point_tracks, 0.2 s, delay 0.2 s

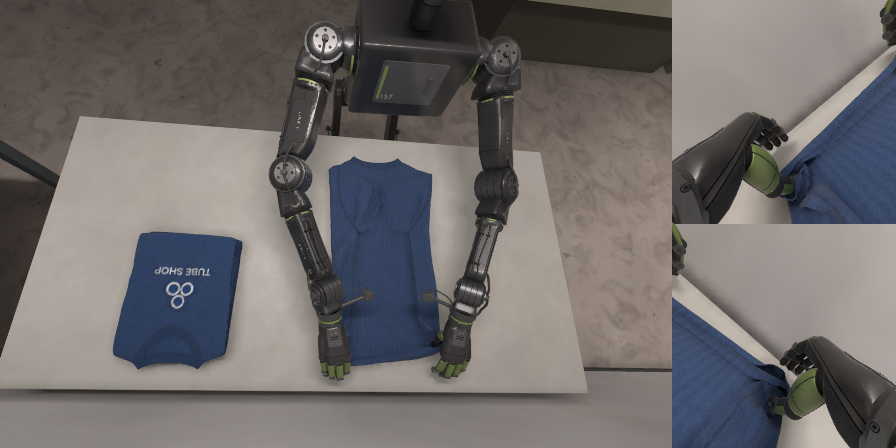R 9 360 841, -2 64 77, 21 76 -62, 50, tips 15 15 124, 21 80 125, 4 80 125, -13 80 122, -28 82 110. L 278 369 871, -15 62 77, 13 -76 64, 53, tips 15 -11 124, 21 -79 125, 4 -79 125, -13 -80 122, -28 -82 109. Base. Camera 1740, 10 -31 -95
0: (340.0, 341.5, 0.749)
1: (335.7, 344.0, 0.863)
2: (341.3, 370.6, 0.820)
3: (0.015, 0.015, 0.124)
4: (0.021, 0.080, 0.125)
5: (0.004, 0.080, 0.125)
6: (-0.013, 0.080, 0.122)
7: (-0.028, 0.082, 0.110)
10: (454.3, 341.4, 0.779)
11: (434.1, 342.6, 0.894)
12: (436.0, 369.7, 0.847)
13: (0.015, -0.011, 0.124)
14: (0.021, -0.079, 0.125)
15: (0.004, -0.079, 0.125)
16: (-0.013, -0.080, 0.122)
17: (-0.028, -0.082, 0.109)
base: (0.000, 0.000, 0.000)

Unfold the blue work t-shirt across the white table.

0: (340.2, 341.8, 0.747)
1: (335.9, 344.3, 0.861)
2: (341.4, 371.0, 0.817)
4: (0.021, 0.080, 0.126)
7: (-0.027, 0.082, 0.110)
10: (454.2, 341.6, 0.779)
11: (434.0, 342.6, 0.895)
12: (436.0, 370.0, 0.847)
13: (0.015, -0.010, 0.125)
16: (-0.012, -0.080, 0.122)
